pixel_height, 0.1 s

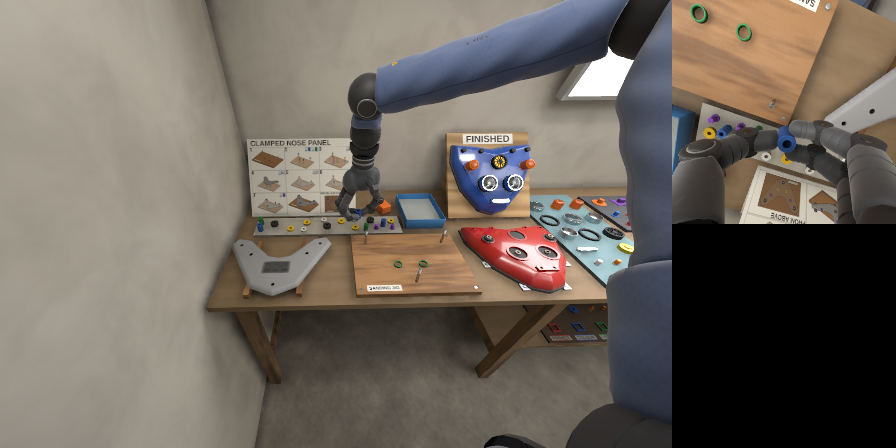R 71 469 612, -1 100 2, -95 0 -32, 7, tips 0 -16 159, 15 15 160, -15 12 160. Base. Camera 599, 0 64 77, 100 0 0

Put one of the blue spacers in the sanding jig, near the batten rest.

R365215134499500499493t500503499i500497498m500499499 B500500500
